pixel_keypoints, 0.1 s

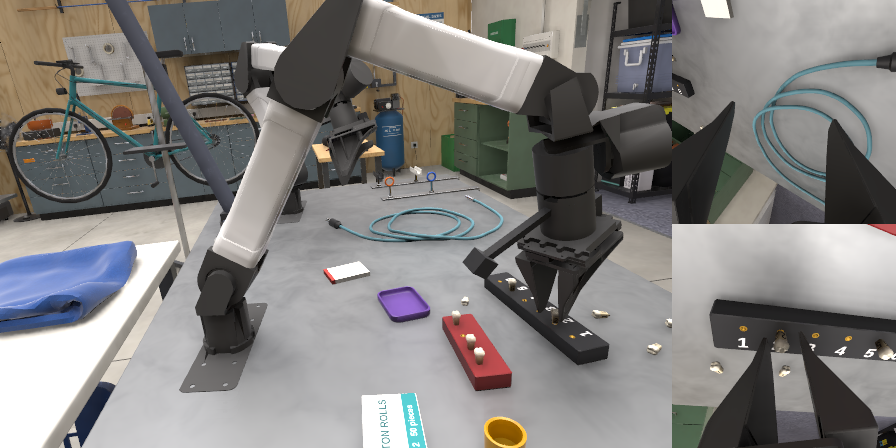R 262 102 506, 30 85 43, -54 -22 81, 24. L 15 -102 879, 34 93 -13, 2 14 99, 75. Camera 326, -9 -94 -32

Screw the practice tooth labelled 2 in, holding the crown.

R717501482736630509696618489 L487351500506435500506418500
